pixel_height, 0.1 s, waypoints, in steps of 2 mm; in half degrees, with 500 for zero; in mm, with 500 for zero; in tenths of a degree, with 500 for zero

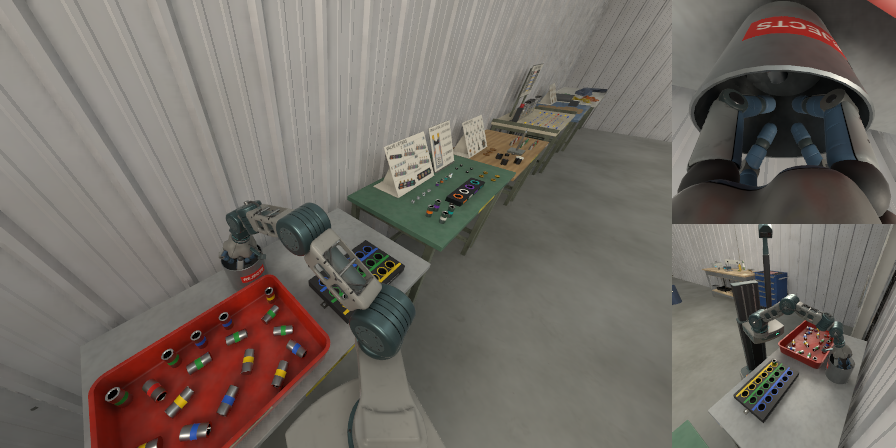R -381 664 600, -34 92 18, -90 -27 -33, 38, tips 0 -29 157, 28 0 157, 0 28 158, -28 0 157. Base. Camera 1560, 0 63 78, 100 0 0

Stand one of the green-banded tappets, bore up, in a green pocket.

R238258451500500500501t500500500i500500500r500500500 B500500500
